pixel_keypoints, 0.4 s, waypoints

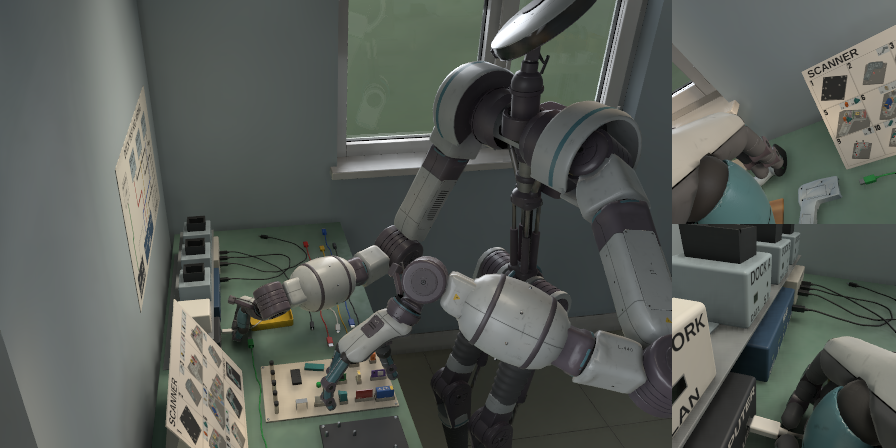R -297 322 1840, -44 81 39, -10 -47 88, 0, tips 24 44 133, 27 73 135, 9 54 93. L 48 310 1214, -1 87 48, 89 -22 40, 119, tips 21 14 152, 30 -130 154, 6 -130 154. Base. Camera 1911, 1 -87 -49

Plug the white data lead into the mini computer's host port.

R413615500397665500398658500t501506500i501492500m500500500 L525664501t500500500 B500500500
